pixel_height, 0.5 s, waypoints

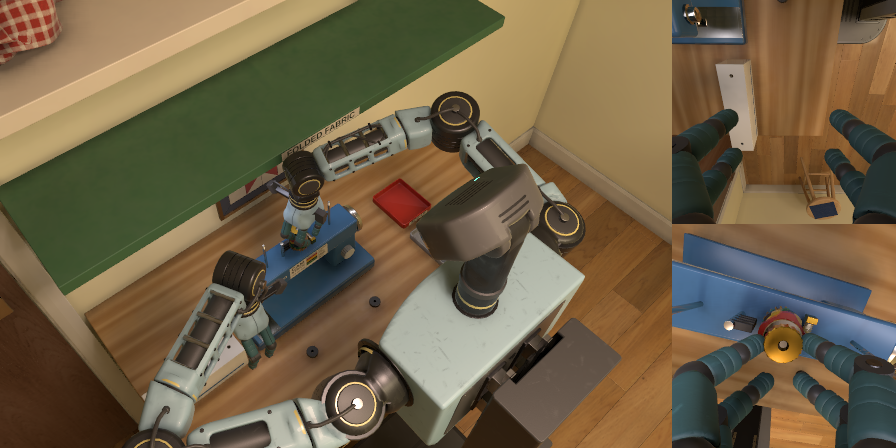R -68 1106 768, -3 100 7, 55 -4 83, 26, tips 18 -21 131, 19 21 131, -19 15 130, -19 -17 130. L -166 1052 483, -6 100 -5, 65 0 -76, 72, tips 19 44 131, 19 -44 131, -19 -45 131, -19 44 131. Base. Camera 1349, 0 81 58, 100 0 0

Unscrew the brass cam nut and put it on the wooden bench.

R303223246515356483483t500514495i500479492m500484493r500515493 L246340297500500500501i500500500m500499500r500500500 B500500500
